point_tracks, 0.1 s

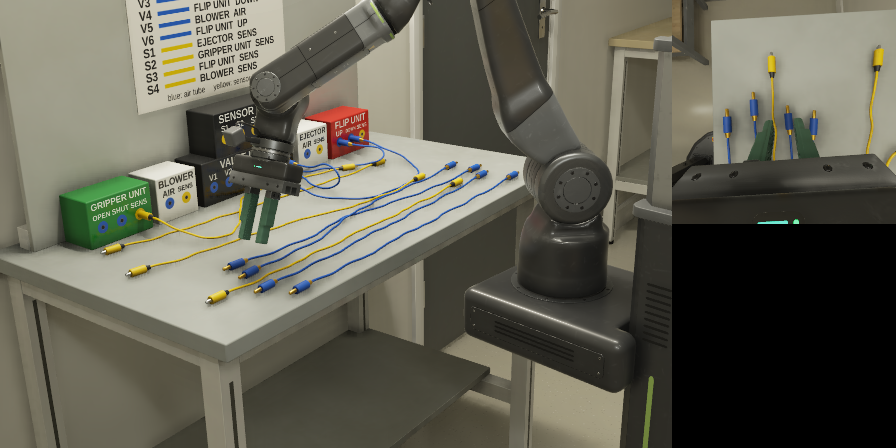R -131 16 1470, -21 98 2, -80 -18 57, 25. Base. Camera 589, -4 -94 -35
0: (268.3, 159.7, 1.467)
1: (263.8, 235.9, 1.457)
2: (242.3, 230.6, 1.483)
base: (0.000, 0.000, 0.000)

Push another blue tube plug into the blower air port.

0: (265.4, 169.7, 1.476)
1: (260.7, 245.5, 1.464)
2: (239.4, 240.2, 1.490)
